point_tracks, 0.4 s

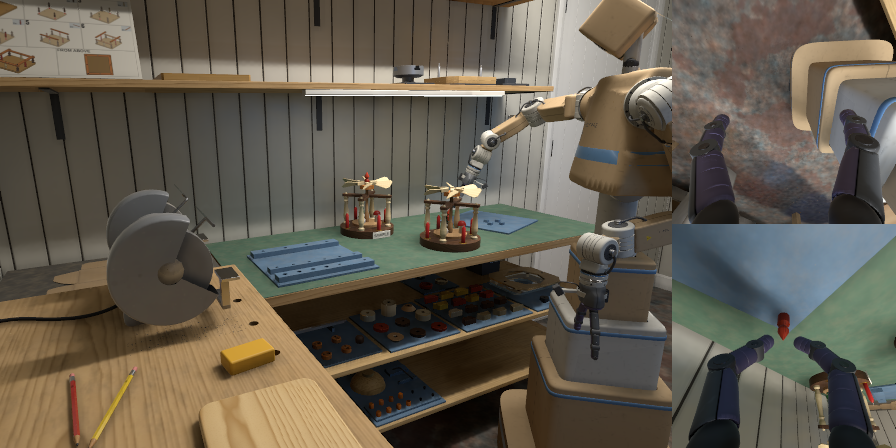R 524 -89 1976, -40 87 31, -21 24 -95, 23, tips 0 -20 146, 0 19 146. L 624 287 1122, 2 97 24, 23 -24 94, 126, tips 0 75 146, 0 -74 147. Base. Camera 1263, -1 -97 -24
0: (467.3, 178.4, 1.939)
1: (453.9, 201.9, 1.997)
2: (454.2, 203.8, 1.956)
3: (0.000, -0.020, 0.146)
4: (0.000, 0.019, 0.146)
10: (590.4, 292.8, 1.094)
11: (576.7, 324.5, 1.191)
12: (593.7, 352.5, 1.053)
13: (0.000, 0.075, 0.146)
14: (0.000, -0.074, 0.147)
base: (0.000, 0.000, 0.000)

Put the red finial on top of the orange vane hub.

0: (466.5, 179.2, 1.940)
1: (453.0, 202.5, 1.998)
2: (453.4, 204.5, 1.957)
10: (590.4, 292.8, 1.094)
11: (576.7, 324.5, 1.191)
12: (593.6, 352.5, 1.053)
